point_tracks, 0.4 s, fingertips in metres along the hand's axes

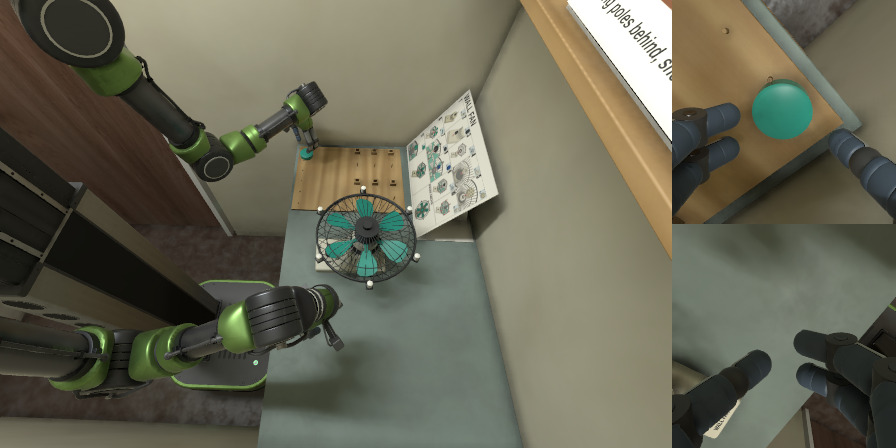R -36 215 662, 0 51 86, -81 50 -30, 14, tips 0 -17 145, 12 15 146, -12 15 146. L -116 -300 1111, 1 52 85, -65 -64 40, 54, tips 0 36 145, 12 -35 146, -12 -35 146. Base. Camera 877, 0 -51 -86
0: (315.9, 305.6, 0.559)
1: (325.0, 315.7, 0.667)
2: (312.3, 325.0, 0.657)
3 thumb: (0.000, -0.017, 0.145)
4 index: (0.012, 0.015, 0.146)
5 middle: (-0.012, 0.015, 0.146)
10: (300.2, 115.1, 1.008)
11: (297.5, 136.7, 1.126)
12: (309.9, 147.4, 1.096)
13 thumb: (0.000, 0.036, 0.145)
14 index: (0.012, -0.035, 0.146)
15 middle: (-0.012, -0.035, 0.146)
base: (0.000, 0.000, 0.000)

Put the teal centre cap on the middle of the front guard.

0: (315.8, 305.6, 0.559)
1: (325.0, 315.6, 0.667)
2: (312.1, 325.0, 0.657)
3 thumb: (0.000, -0.017, 0.146)
4 index: (0.012, 0.015, 0.147)
5 middle: (-0.012, 0.015, 0.147)
10: (301.6, 122.5, 1.035)
11: (298.8, 142.8, 1.153)
12: (310.9, 153.5, 1.123)
13 thumb: (0.000, 0.037, 0.145)
14 index: (0.012, -0.036, 0.146)
